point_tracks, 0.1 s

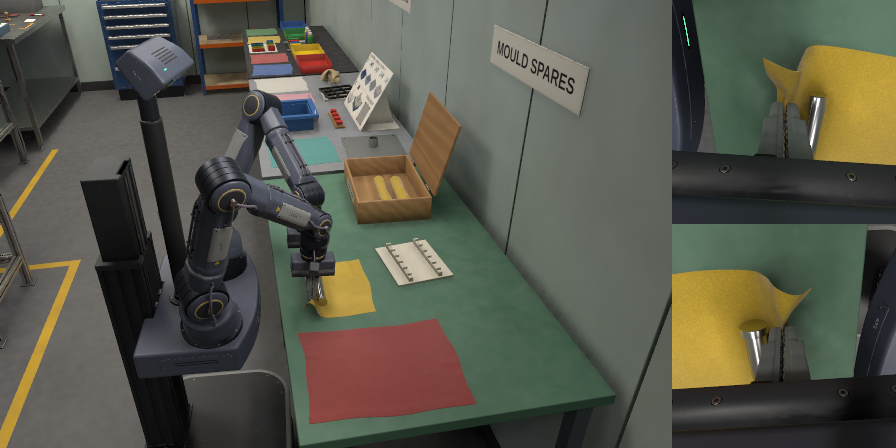R -66 187 1473, -6 86 50, -99 3 -16, 2. L -86 118 1588, -5 87 50, 99 -3 15, 2. Base. Camera 948, -2 -86 -51
0: (312.1, 255.5, 1.413)
1: (314.5, 292.8, 1.475)
2: (306.4, 293.2, 1.471)
10: (306.4, 228.2, 1.529)
11: (309.0, 264.0, 1.590)
12: (301.4, 264.3, 1.587)
base: (0.000, 0.000, 0.000)

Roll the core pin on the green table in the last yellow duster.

0: (321.5, 252.7, 1.412)
1: (319.4, 290.5, 1.473)
2: (312.0, 290.3, 1.469)
10: (314.8, 225.1, 1.529)
11: (313.2, 261.3, 1.588)
12: (306.3, 261.1, 1.584)
